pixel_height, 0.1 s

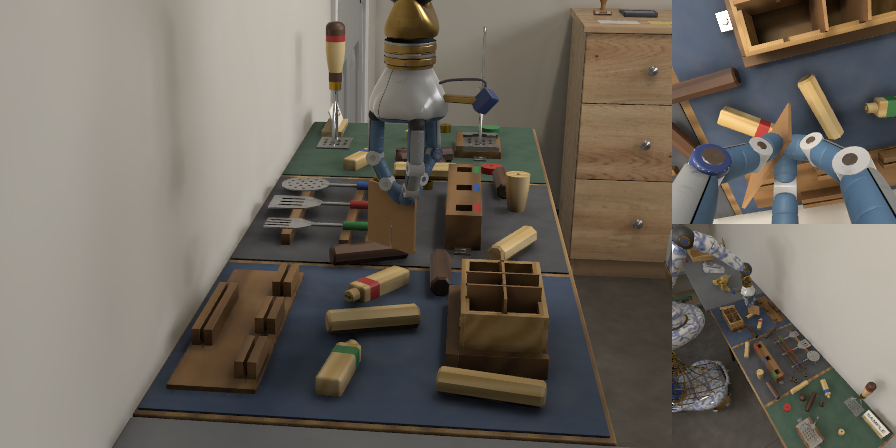R 84 355 1191, 0 100 0, -76 0 -65, 0, tips 0 -9 147, 6 4 146, -5 4 146. Base. Camera 512, 0 32 95, 100 0 0

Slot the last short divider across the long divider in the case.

R432188162500481499511t500517490i482486485m518485485 B500500500
